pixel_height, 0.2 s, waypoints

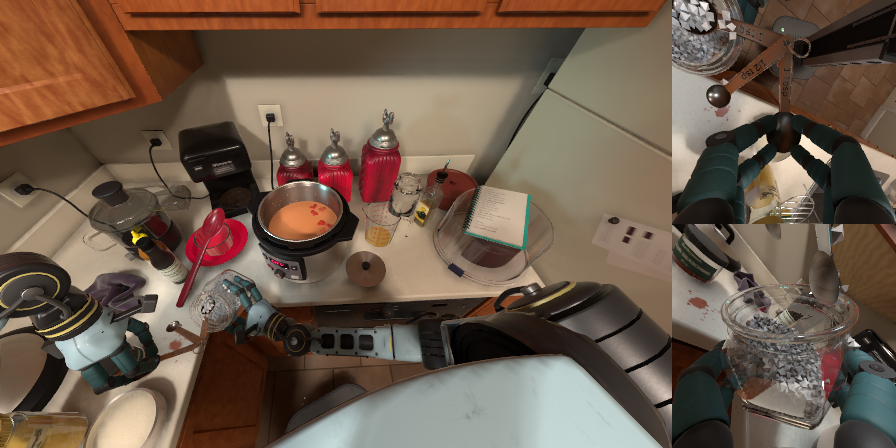R -277 585 229, -90 8 42, 21 -77 60, 104, tips 18 -59 132, 19 61 131, -19 58 132, -19 -57 131. L -353 469 72, 14 96 -24, 49 -28 -82, 13, tips 19 14 131, 19 -15 131, -19 -16 131, -19 15 131. Base. Head -25 49. Camera 679, 0 76 65, 100 0 0

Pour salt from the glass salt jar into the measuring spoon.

R238302090484502503485t500526504i500448497m500451496r500548496 L159357214496488497487t499484493i500525487m500527487r500474487 B500500500
